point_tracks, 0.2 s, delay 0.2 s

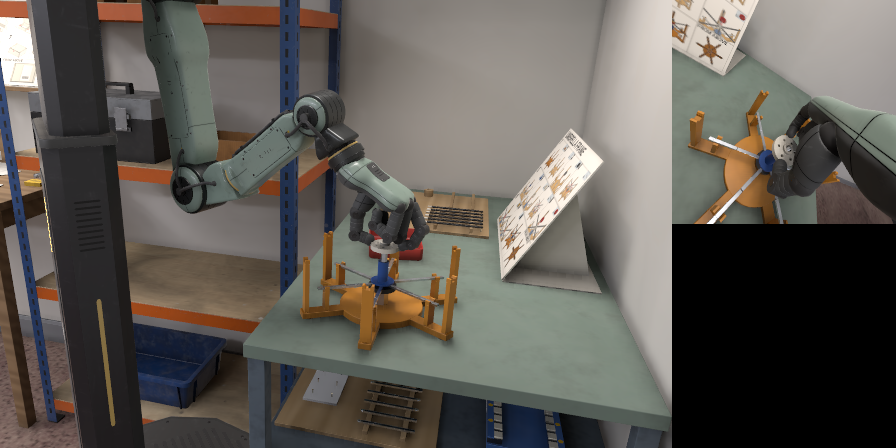R 86 45 977, -2 94 33, 91 16 -39, 27, tips 22 25 129, 22 88 130, 8 54 76, -13 51 67. Base. Camera 470, 3 -95 -32
0: (387.8, 182.2, 0.938)
1: (371.6, 246.0, 0.986)
2: (396.7, 250.7, 0.968)
3: (0.022, 0.025, 0.129)
4: (0.022, 0.088, 0.130)
5: (0.008, 0.054, 0.076)
6: (-0.013, 0.051, 0.067)
base: (0.000, 0.000, 0.000)

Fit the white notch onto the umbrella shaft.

0: (387.6, 188.1, 0.941)
1: (375.4, 252.2, 0.987)
2: (392.4, 255.4, 0.975)
3: (0.023, 0.044, 0.122)
4: (0.025, 0.068, 0.123)
